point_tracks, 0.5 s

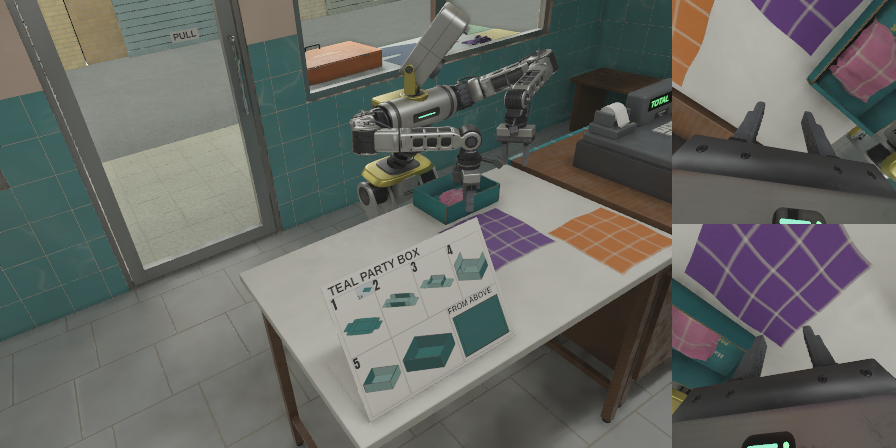R 398 -64 1461, 12 85 51, -8 52 -85, 52. L 596 -208 1609, 15 88 46, -81 -16 57, 52. Base. Camera 1732, -10 -84 -54
0: (467.9, 165.4, 1.399)
1: (465.1, 196.0, 1.491)
2: (468.8, 207.5, 1.430)
10: (514.9, 125.4, 1.554)
11: (503.4, 159.5, 1.629)
12: (525.4, 161.3, 1.588)
base: (0.000, 0.000, 0.000)

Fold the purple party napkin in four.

0: (470.5, 177.4, 1.392)
1: (464.9, 207.4, 1.485)
2: (473.5, 219.1, 1.424)
10: (518.3, 142.8, 1.518)
11: (506.0, 175.5, 1.600)
12: (527.2, 179.8, 1.553)
